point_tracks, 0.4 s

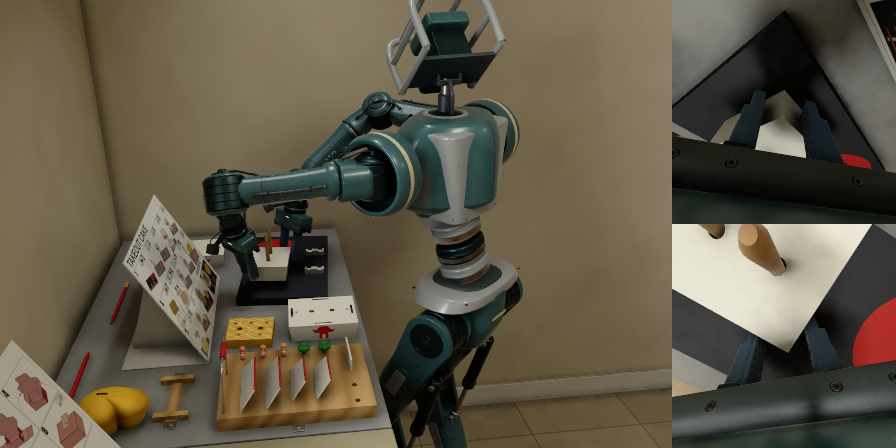R -134 83 1796, -16 96 21, -67 -26 69, 38. L -230 125 1695, 22 82 53, -66 -27 70, 36. Base. Camera 836, -2 -92 -38
0: (293.5, 211.0, 1.771)
1: (293.8, 255.4, 1.776)
2: (281.0, 249.3, 1.816)
10: (234.9, 233.5, 1.632)
11: (242.6, 266.8, 1.715)
12: (254.6, 273.7, 1.675)
base: (0.000, 0.000, 0.000)

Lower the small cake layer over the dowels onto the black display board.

0: (293.4, 216.9, 1.773)
1: (293.1, 261.2, 1.778)
2: (280.4, 255.0, 1.818)
10: (236.1, 239.0, 1.640)
11: (243.9, 271.4, 1.724)
12: (255.8, 278.5, 1.685)
